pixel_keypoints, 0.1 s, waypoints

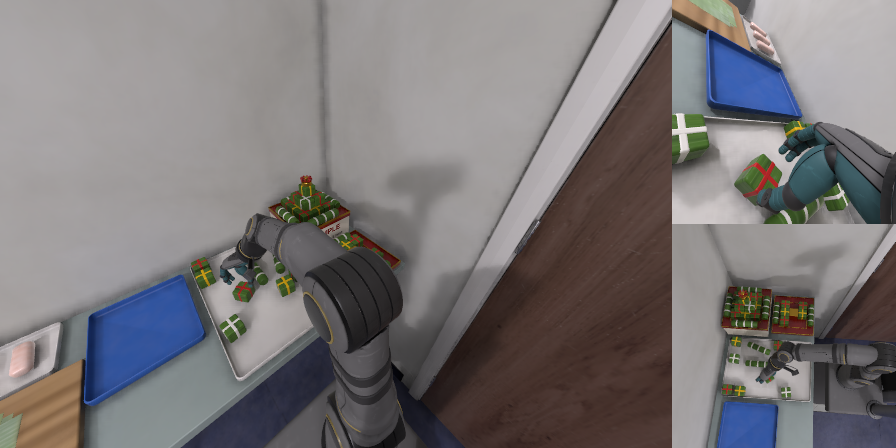R -264 159 615, 1 80 59, -98 -12 17, 49, tips 13 8 104, 18 70 105, 3 69 105. Base. Camera 560, 0 -80 -59

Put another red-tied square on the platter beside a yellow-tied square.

R392540510417591507393584510t500498500i500502500m501503500 B500500500
